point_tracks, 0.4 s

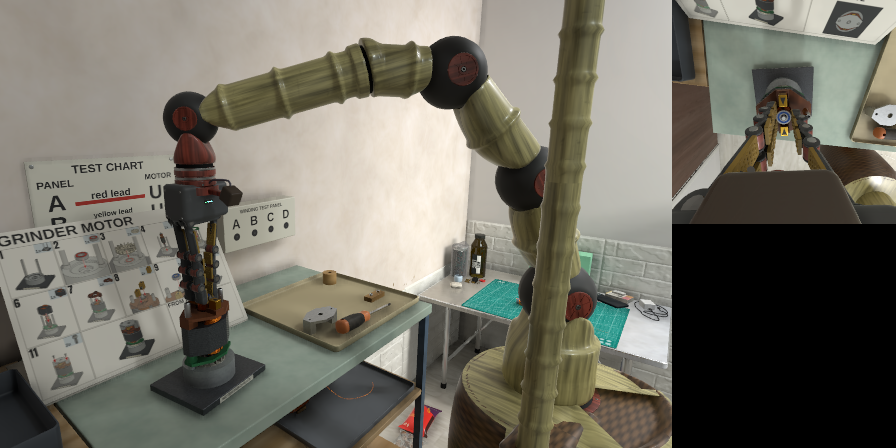R -226 108 706, -1 97 22, 51 -19 84, 20. Camera 440, 0 -97 -22
0: (197.5, 217.3, 0.679)
1: (192.9, 290.2, 0.689)
2: (211.3, 282.6, 0.723)

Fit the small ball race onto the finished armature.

0: (197.8, 217.3, 0.679)
1: (190.9, 291.1, 0.685)
2: (213.8, 281.7, 0.727)
